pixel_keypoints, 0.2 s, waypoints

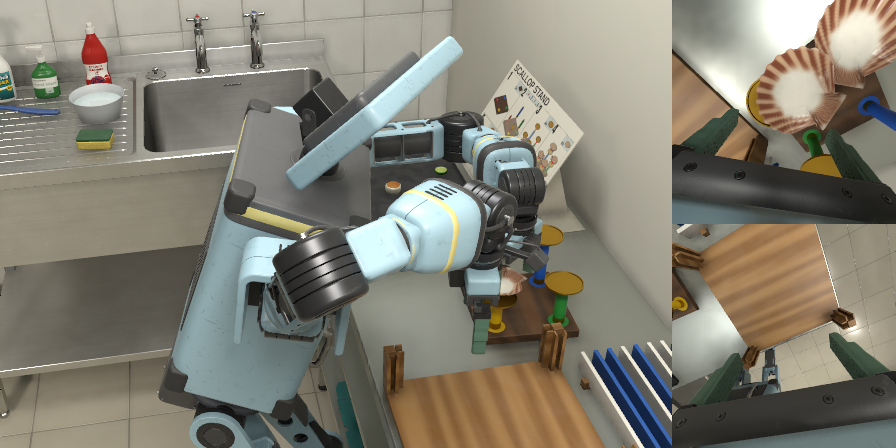R 217 152 1399, 1 83 55, -2 55 -83, 110. L 343 108 1741, 2 85 53, 67 -41 62, 110. Base. Camera 2092, -1 -83 -55

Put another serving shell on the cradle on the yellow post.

R642550500 L674495509689556505647593508 B500500500
